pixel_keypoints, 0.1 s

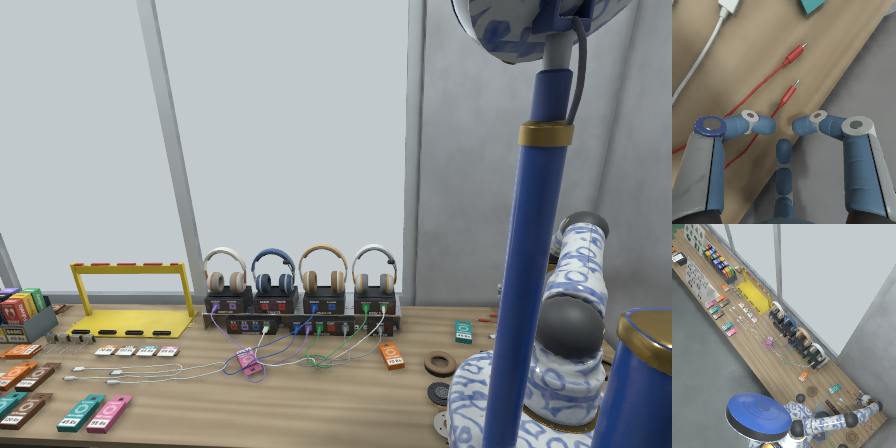R 628 293 1284, -38 81 45, -9 -52 85, 21, tips 0 -18 133, 16 9 133, -16 9 133. Base. Camera 784, -4 -94 -33

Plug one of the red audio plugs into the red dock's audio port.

R683590513666631513661622505i500500500m500501500 B500500500
